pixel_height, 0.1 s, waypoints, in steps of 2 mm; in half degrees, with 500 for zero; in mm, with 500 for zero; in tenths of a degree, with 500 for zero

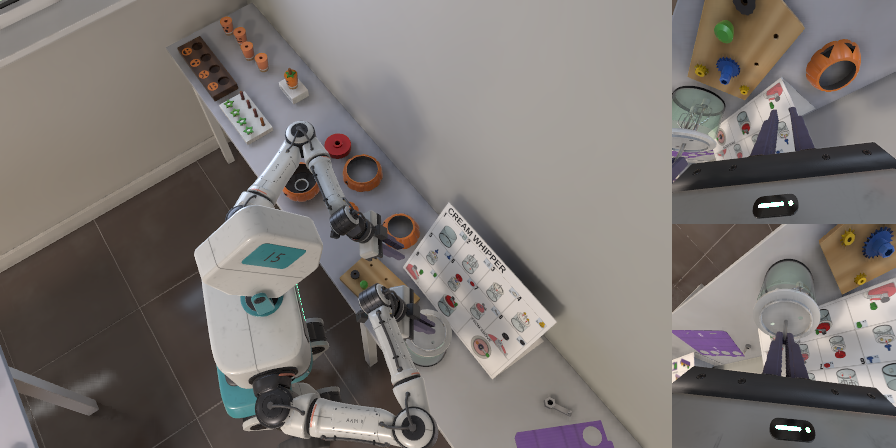R 130 1485 441, 54 84 -3, 6 -1 100, 7. L 63 1527 685, 57 82 1, -1 0 100, 22. Base. Camera 2479, -7 89 46, 100 8 0

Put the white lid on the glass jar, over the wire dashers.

R428327494500500500493 L398251476 B500500500
